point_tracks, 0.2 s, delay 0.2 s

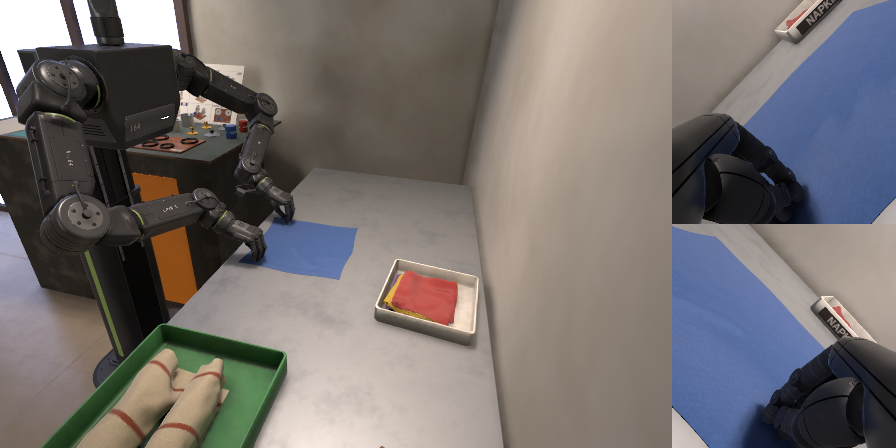R -214 85 1033, 22 87 45, 97 -15 -18, 0, tips 12 46 101, 19 44 105, 4 41 105, -11 38 102, -23 40 91. L -161 -9 1209, 20 90 39, -91 3 41, 0, tips 11 -47 100, 17 -43 105, 2 -38 105, -10 -38 102, -23 -40 92. Base. Camera 1383, 3 -88 -48
0: (243.2, 215.5, 0.979)
1: (254.0, 254.2, 1.034)
2: (260.8, 253.2, 1.031)
3: (0.012, 0.046, 0.101)
4: (0.019, 0.044, 0.105)
5: (0.004, 0.041, 0.105)
6: (-0.011, 0.038, 0.102)
7: (-0.023, 0.040, 0.091)
10: (275.3, 185.2, 1.162)
11: (282.3, 220.2, 1.213)
12: (287.7, 220.0, 1.205)
13: (0.011, -0.047, 0.100)
14: (0.017, -0.043, 0.105)
15: (0.002, -0.038, 0.105)
16: (-0.010, -0.038, 0.102)
17: (-0.023, -0.040, 0.092)
base: (0.000, 0.000, 0.000)

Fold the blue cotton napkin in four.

0: (233.1, 214.2, 0.985)
1: (244.4, 252.8, 1.040)
2: (251.1, 251.8, 1.037)
3: (0.015, 0.059, 0.093)
4: (0.017, 0.033, 0.101)
5: (0.004, 0.034, 0.102)
10: (267.6, 184.3, 1.168)
11: (274.9, 219.3, 1.218)
12: (280.1, 219.1, 1.210)
13: (0.015, -0.058, 0.094)
14: (0.016, -0.032, 0.099)
15: (0.005, -0.033, 0.102)
